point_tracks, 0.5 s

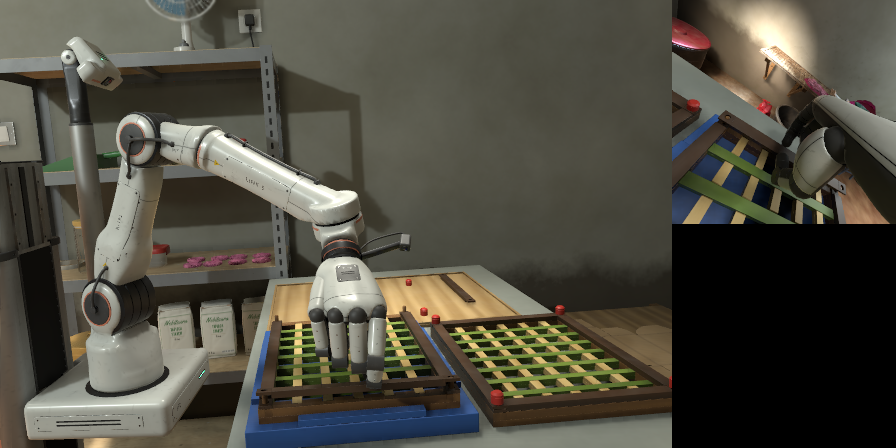R 50 235 767, 8 100 -4, 5 -5 -100, 4, tips 24 48 155, 25 83 157, 9 64 89, -14 61 80, -31 60 72. Base. Camera 1171, -6 -99 -14
0: (362.6, 302.5, 0.772)
1: (368.5, 384.1, 0.780)
2: (370.5, 388.4, 0.755)
3: (0.024, 0.048, 0.155)
4: (0.025, 0.083, 0.157)
5: (0.009, 0.064, 0.089)
6: (-0.014, 0.061, 0.080)
7: (-0.031, 0.060, 0.072)
base: (0.000, 0.000, 0.000)

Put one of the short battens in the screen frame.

0: (364.3, 312.9, 0.757)
1: (368.7, 391.1, 0.780)
2: (370.5, 397.0, 0.760)
3: (0.024, 0.057, 0.151)
4: (0.026, 0.077, 0.154)
7: (-0.031, 0.059, 0.073)
